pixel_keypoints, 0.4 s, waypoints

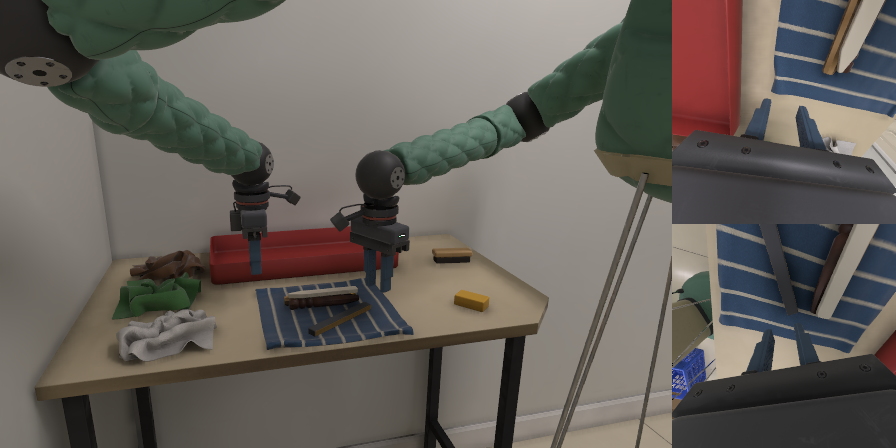R 81 112 903, 1 96 27, -66 -20 73, 29. L -165 82 962, 0 96 28, 22 27 -94, 36. Base. Camera 417, 0 -96 -28

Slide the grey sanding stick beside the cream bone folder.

R528512500536606502518595499 L416474500
